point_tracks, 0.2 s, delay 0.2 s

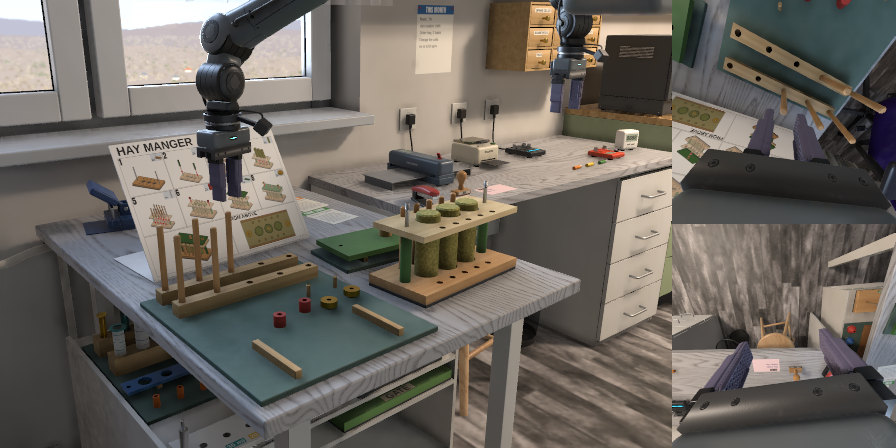R 605 -311 1650, 0 95 30, -71 22 -68, 94. L -209 -60 1200, 0 95 30, -59 25 -77, 30. Base. Camera 1253, 0 -95 -30
0: (569.4, 58.1, 1.613)
1: (574.0, 103.3, 1.688)
2: (554.2, 107.1, 1.611)
10: (222.4, 129.0, 1.164)
11: (216.5, 194.2, 1.181)
12: (235.2, 188.9, 1.219)
base: (0.000, 0.000, 0.000)

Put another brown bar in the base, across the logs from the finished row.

0: (569.2, 60.9, 1.615)
1: (573.7, 105.9, 1.690)
2: (553.9, 109.9, 1.613)
10: (222.5, 132.2, 1.166)
11: (216.6, 197.3, 1.183)
12: (235.3, 191.8, 1.221)
